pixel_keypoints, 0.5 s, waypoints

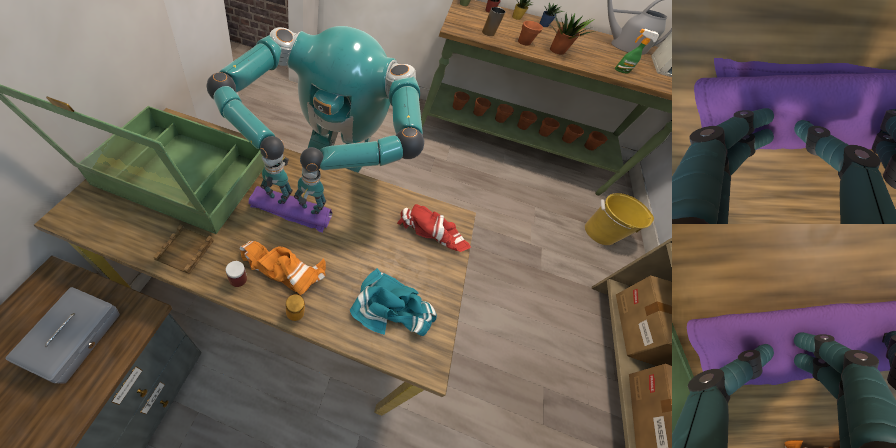R -214 -99 1253, -8 57 82, 93 34 -15, 20, tips 0 -19 145, 12 18 146, -12 17 146. L -94 -61 1239, -9 57 81, -93 -34 14, 20, tips 0 19 145, 12 -18 146, -12 -18 146. Base. Camera 1021, 9 -57 -81

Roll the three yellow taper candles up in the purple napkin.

R434433487431463488443469487t500500500i500500500m500500501 L470449487463478488476486487t500500500i500500500m500499501 B500501500
